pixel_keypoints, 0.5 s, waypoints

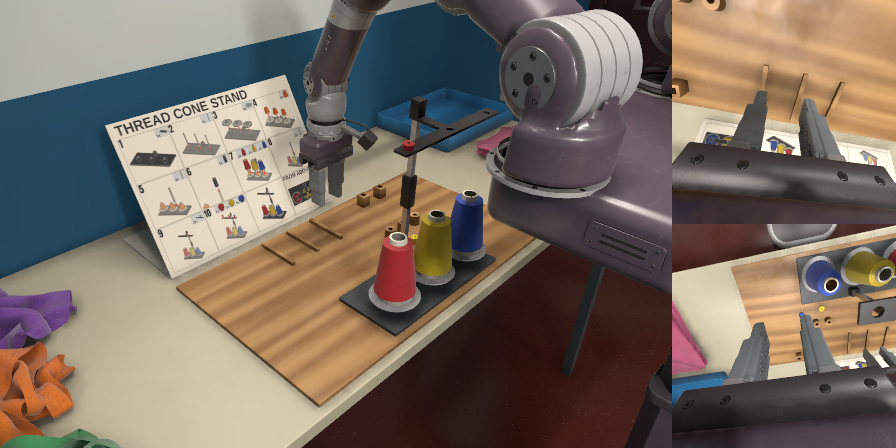R 311 -228 988, -1 86 52, -70 36 -61, 36. L -18 -58 1100, 0 86 52, -68 38 -63, 36. Base. Camera 656, 0 -85 -53

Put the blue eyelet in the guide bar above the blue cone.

R704259597700347591685359594 L544378554534467552551452551 B500500500
